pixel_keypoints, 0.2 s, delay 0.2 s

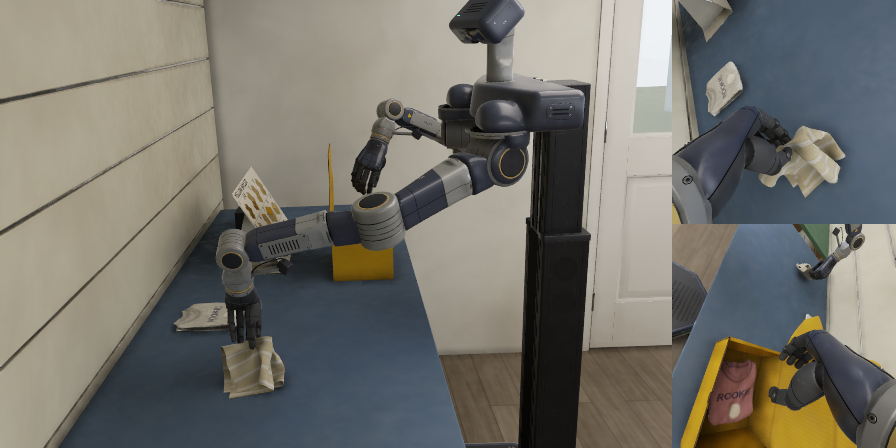R 105 -109 1943, -13 84 52, -39 44 -81, 45, tips 15 17 124, 21 76 126, 4 77 125, -13 77 121, -27 79 109. L -182 261 1421, 4 100 -2, -1 -2 -100, 0, tips 15 -42 121, 21 -58 124, 4 -58 124, -13 -55 122, -28 -57 109. Base. Camera 728, -4 -96 -29

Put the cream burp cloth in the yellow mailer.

R540391500t500500500m500500500r500500500l500500500 L416558479418642483419641478t501493497i500505498m500502499r500500500l500500500 B500500500
